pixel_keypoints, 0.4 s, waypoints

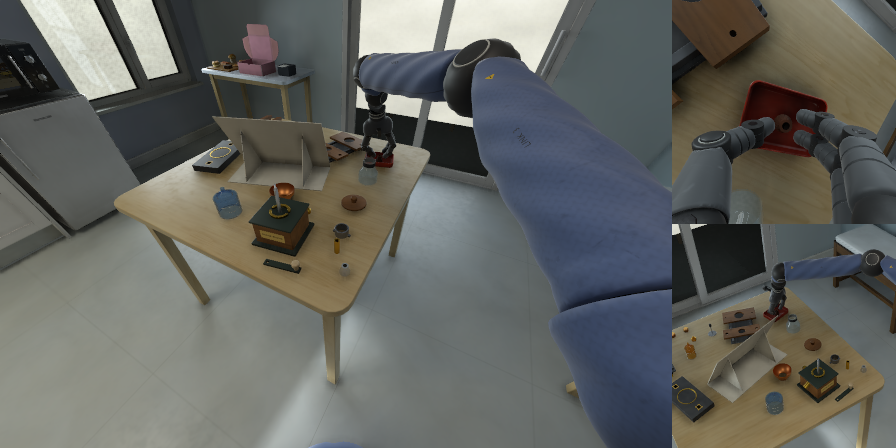R 182 -304 1077, 17 51 84, 98 -13 -13, 26, tips 0 -24 176, 15 25 178, -15 24 178. Base. Camera 554, 0 -74 -68

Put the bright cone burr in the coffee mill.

R543316418537360425552356425t500494500i500504500m500505500
